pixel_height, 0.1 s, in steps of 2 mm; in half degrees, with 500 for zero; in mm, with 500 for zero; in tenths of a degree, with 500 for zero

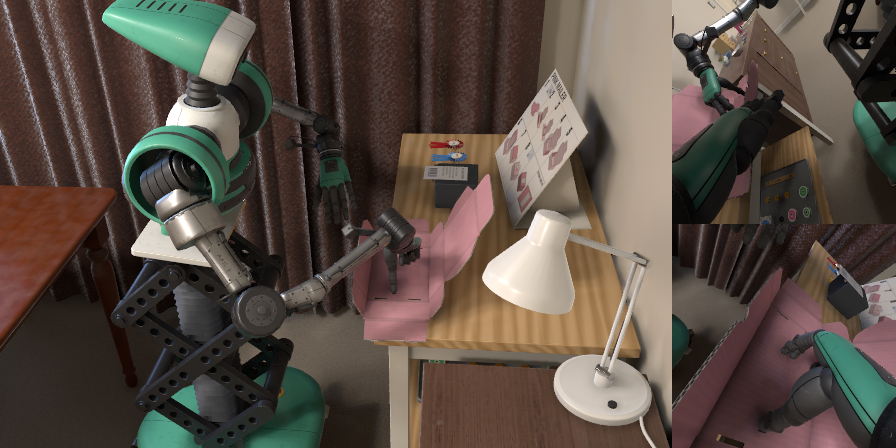R 86 982 1375, 1 100 2, 16 -2 99, 90, tips 15 -7 124, 23 97 126, 6 98 124, -10 41 65, -22 40 59. L -58 966 1640, 9 99 -12, -4 12 99, 28, tips 55 -104 74, 26 -141 100, 5 -154 102, -18 -145 97, -40 -125 83. Base. Camera 1798, -3 52 85, 100 5 0

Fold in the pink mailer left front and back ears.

R395280399500500502497t500504501i500502500m500500501r500500499l500500500 L337204420508508501500t500500500i500497496m500500500l499500500 B500500500
